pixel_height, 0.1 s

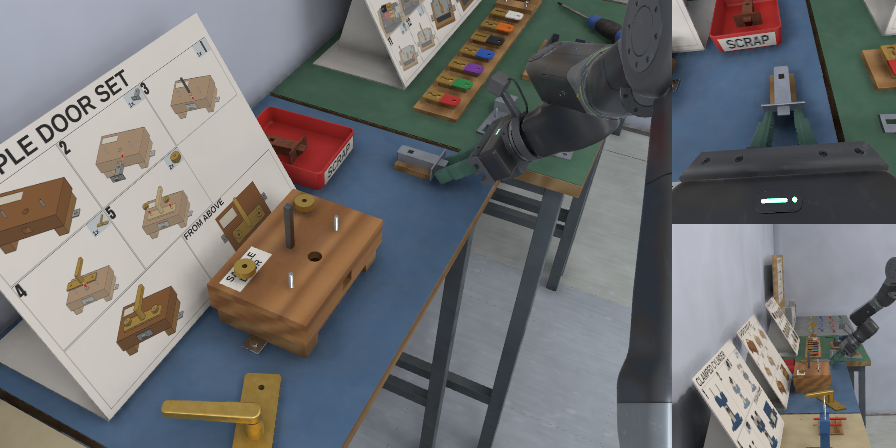R 173 668 852, -66 67 35, 47 0 88, 27. Base. Camera 688, 0 68 74, 100 0 0

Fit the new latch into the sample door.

R448168019500500500473 B500500500
